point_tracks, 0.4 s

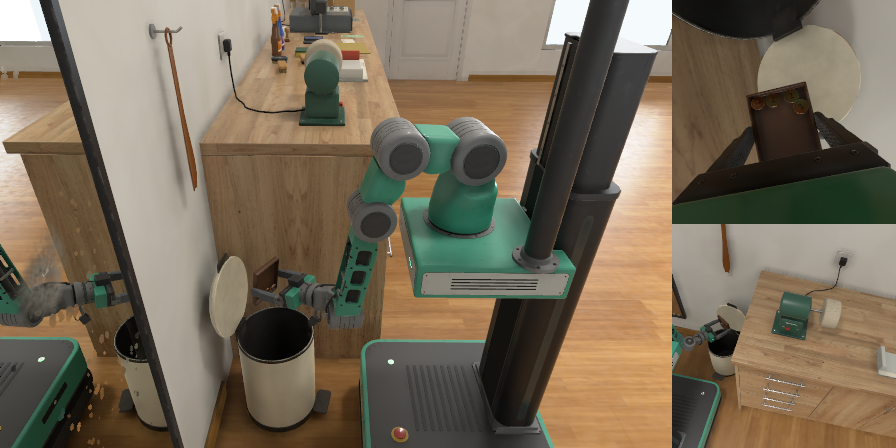R -204 176 1393, -82 -14 56, -55 44 -71, 99. Camera 1432, 1 -85 -53
0: (297.9, 290.1, 1.326)
1: (279.6, 271.2, 1.435)
2: (253.5, 292.4, 1.351)

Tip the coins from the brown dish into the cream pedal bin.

0: (299.0, 293.6, 1.333)
1: (279.0, 272.1, 1.433)
2: (255.1, 291.3, 1.355)
